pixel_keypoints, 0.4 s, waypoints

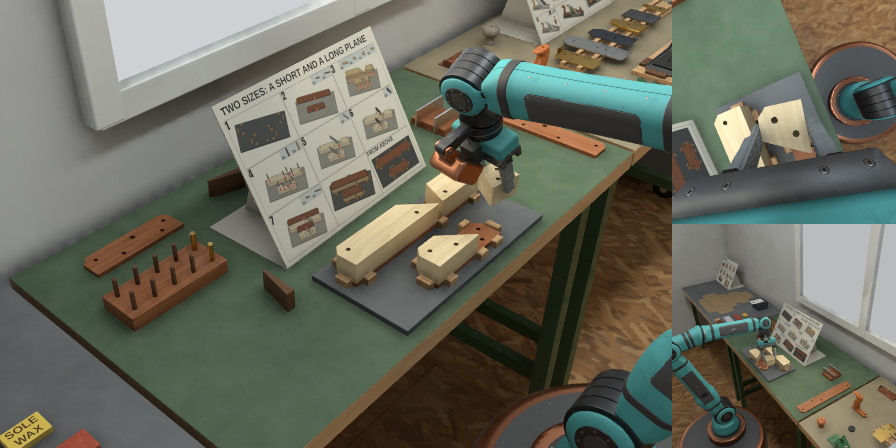R 278 -82 1404, 29 62 73, 61 47 -64, 56. Base. Camera 1730, -1 -80 -60

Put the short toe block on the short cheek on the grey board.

R635410481628467481659489490 B500500500
